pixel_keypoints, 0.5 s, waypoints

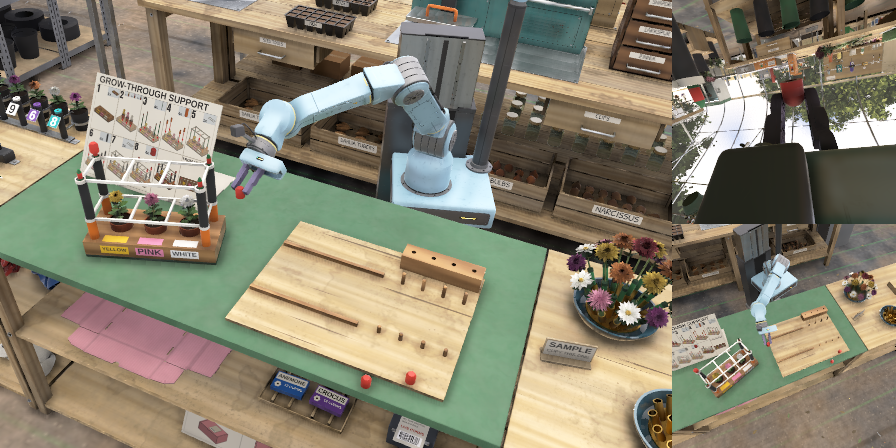R -220 -87 1369, -47 82 -32, 86 35 -37, 21. Base. Camera 1064, 5 -78 -63

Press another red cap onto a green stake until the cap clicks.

R404339526373394526379399531
